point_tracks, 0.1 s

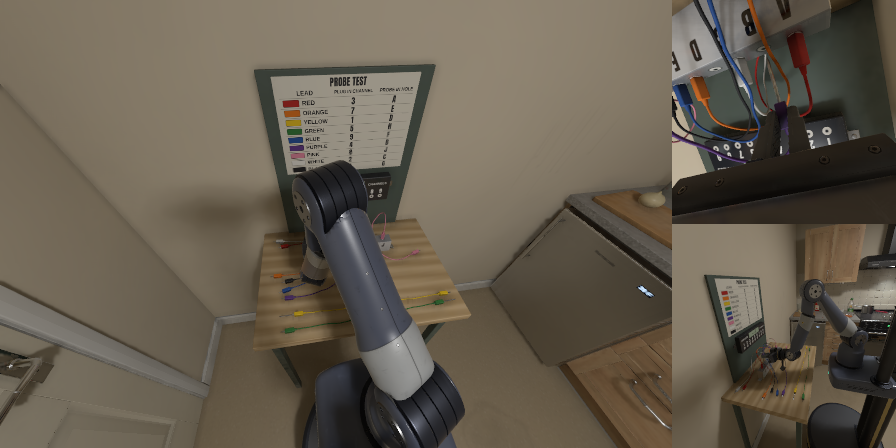R -47 33 829, 7 -46 89, -100 -5 5, 12. Base. Head -8 45. Camera 1609, 0 -71 -71
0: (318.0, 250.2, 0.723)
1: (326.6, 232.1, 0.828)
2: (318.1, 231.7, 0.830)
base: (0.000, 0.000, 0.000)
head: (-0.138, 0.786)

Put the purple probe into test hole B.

0: (318.5, 251.9, 0.729)
1: (325.3, 233.6, 0.835)
2: (320.0, 233.4, 0.836)
head: (-0.137, 0.787)
